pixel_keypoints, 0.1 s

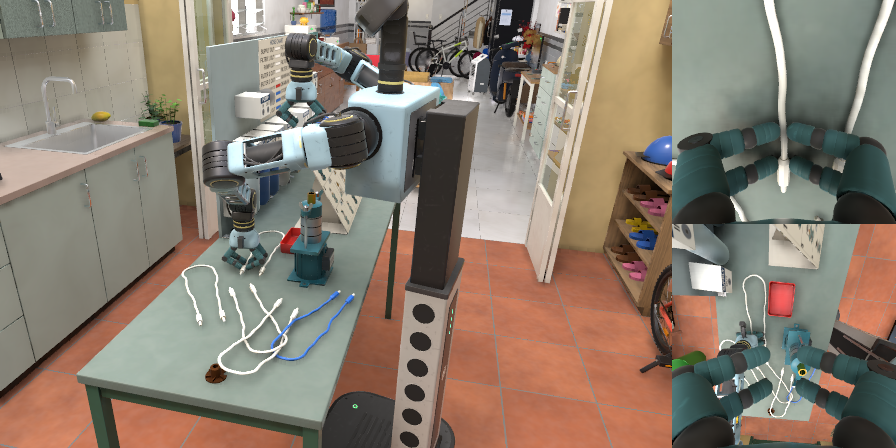R -97 -268 1431, -3 90 44, 99 7 -8, 22, tips 19 -19 109, 19 19 109, -19 19 109, -19 -19 109. L -267 134 1509, -3 91 40, 99 7 -8, 5, tips 18 10 108, 19 -11 108, -19 -13 108, -19 13 108. Base. Camera 722, 3 -92 -40

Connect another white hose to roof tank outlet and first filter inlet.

R465292500456356500473357500t500500500i500500500m500501500r500500500 L408514501413569501407568501t500496501i500504501m500498501r500502501 B500500500
